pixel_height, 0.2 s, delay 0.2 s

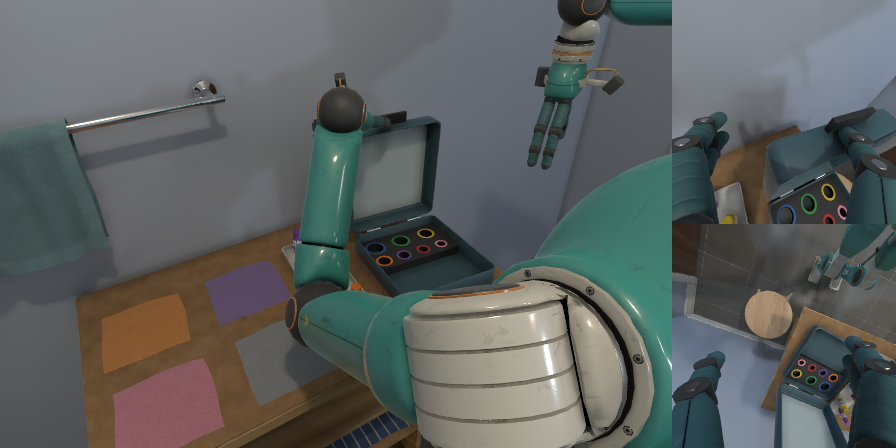R 374 322 742, 0 100 0, -58 -1 -81, 126, tips 0 -75 145, 12 74 146, -12 74 147. L 15 311 845, 8 44 89, 99 -10 -3, 124, tips 0 71 146, 12 -70 147, -12 -70 147. Camera 593, -3 54 84, 100 5 0

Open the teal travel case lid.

R550144270t500501500i500500500m500500500 L345125279497497503498t500497501i500501500m500500500
